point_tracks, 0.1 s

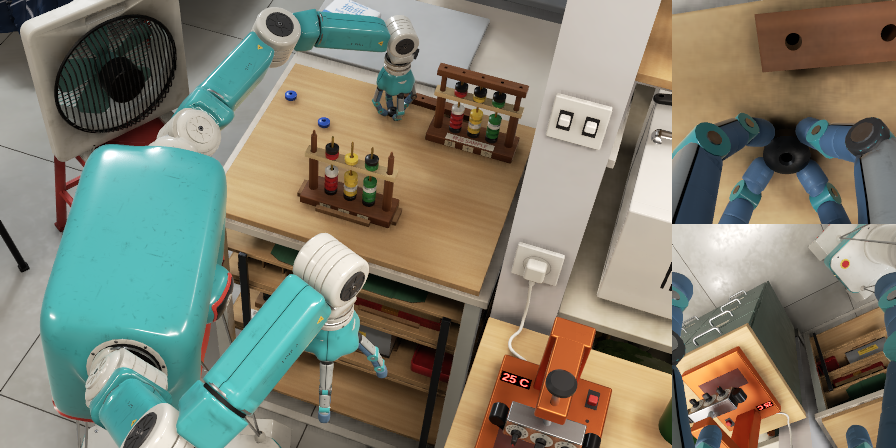R -11 194 1351, -2 65 76, 6 -76 65, 126, tips 0 -73 123, 72 0 123, 0 72 123, -72 0 123. L 131 -263 2301, -3 65 76, 96 -19 20, 24, tips 0 19 123, 17 0 124, 0 -18 124, -21 0 123. Base. Camera 2349, 3 -65 -76
0: (328.4, 314.8, 1.260)
1: (323.2, 414.3, 1.304)
2: (330.0, 322.1, 1.399)
3: (0.000, -0.073, 0.123)
4: (0.072, 0.000, 0.123)
5: (0.000, 0.072, 0.123)
6: (-0.072, 0.000, 0.123)
10: (395.9, 68.7, 2.210)
11: (401.0, 107.0, 2.306)
12: (382.8, 110.3, 2.297)
13: (0.000, 0.019, 0.123)
14: (0.017, 0.000, 0.124)
15: (0.000, -0.018, 0.124)
16: (-0.021, 0.000, 0.123)
base: (0.000, 0.000, 0.000)

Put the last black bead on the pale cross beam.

0: (328.6, 314.7, 1.260)
1: (323.3, 414.2, 1.304)
2: (330.1, 322.0, 1.399)
10: (396.0, 66.3, 2.203)
11: (398.0, 105.4, 2.297)
12: (385.9, 107.5, 2.291)
13: (0.000, 0.017, 0.123)
14: (0.012, 0.000, 0.121)
15: (0.000, -0.013, 0.121)
16: (-0.016, 0.000, 0.122)
